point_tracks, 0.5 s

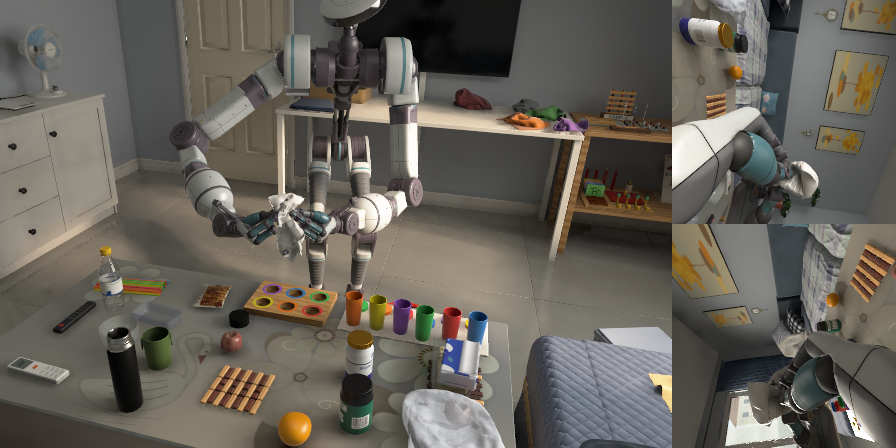R -171 -27 1537, 83 -45 -33, 10 70 -71, 0, tips 17 50 153, 26 63 155, 9 56 79. L -124 -29 1539, -77 -42 -49, -6 -70 71, 0, tips 21 -49 154, 25 -66 155, 9 -56 79. Camera 967, 3 -91 -41
0: (246.4, 232.0, 1.576)
1: (277.6, 211.7, 1.544)
2: (277.7, 216.3, 1.530)
3: (0.017, 0.050, 0.153)
4: (0.026, 0.063, 0.155)
5: (0.009, 0.056, 0.079)
10: (324.7, 229.9, 1.597)
11: (293.4, 211.0, 1.546)
12: (293.5, 215.7, 1.532)
13: (0.021, -0.049, 0.154)
14: (0.025, -0.066, 0.155)
15: (0.009, -0.056, 0.079)

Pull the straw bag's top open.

0: (247.2, 232.6, 1.572)
1: (278.3, 211.6, 1.543)
2: (278.7, 216.1, 1.529)
3: (0.025, 0.084, 0.137)
4: (0.032, 0.028, 0.136)
5: (0.009, 0.055, 0.079)
10: (324.5, 230.7, 1.595)
11: (293.2, 211.3, 1.547)
12: (293.0, 215.8, 1.532)
13: (0.025, -0.086, 0.137)
14: (0.032, -0.030, 0.138)
